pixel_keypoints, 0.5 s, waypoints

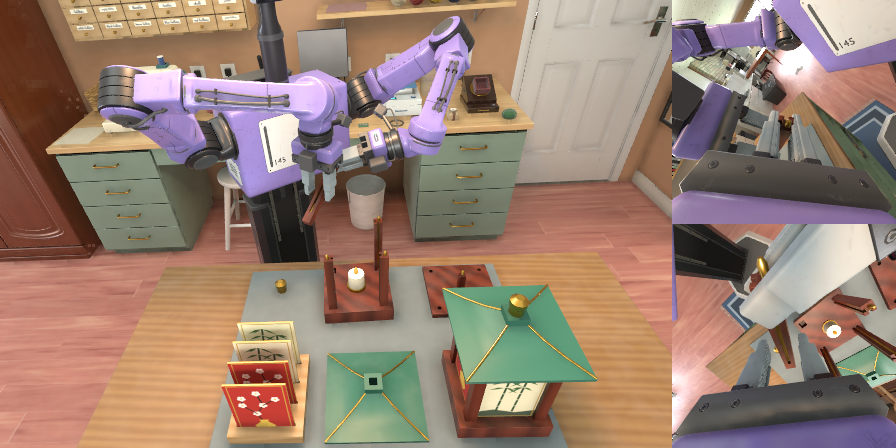R -36 -74 901, 3 74 67, 87 31 -38, 40. L -5 -135 927, -95 27 18, 27 35 90, 17. Base. Camera 733, -7 -79 -61

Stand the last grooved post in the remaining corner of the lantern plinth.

R479357474469428475494438475 L548384500498412492496405508 B500500500
